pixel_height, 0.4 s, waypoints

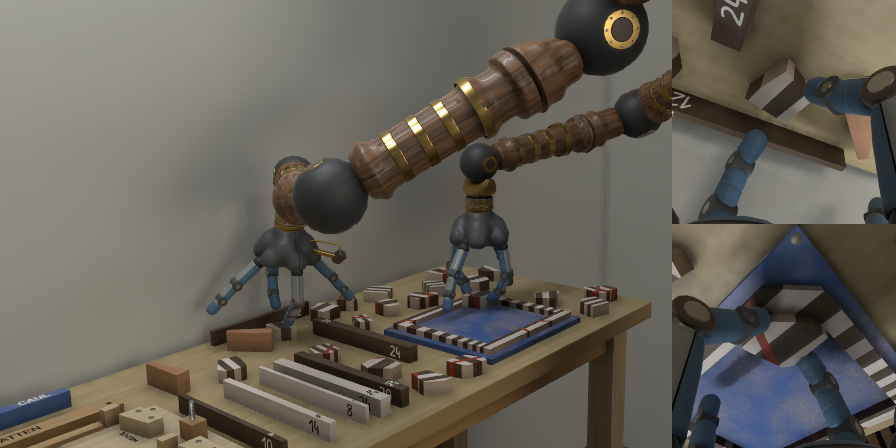R 289 546 1803, 0 100 0, 73 0 -68, 40, tips 0 -29 178, 116 0 177, 0 31 178, -115 0 177. L -129 529 1673, -14 98 15, 39 19 -90, 53, tips 0 36 179, 147 0 157, 0 -37 179, -146 0 157. Base. Camera 590, -1 21 98, 100 4 0

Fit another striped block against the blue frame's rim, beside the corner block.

R478291044500500500504t500497500i501500500m500501500r500500500 L281321035500500500485t500491500i500500500m500507500r499500500 B500500500
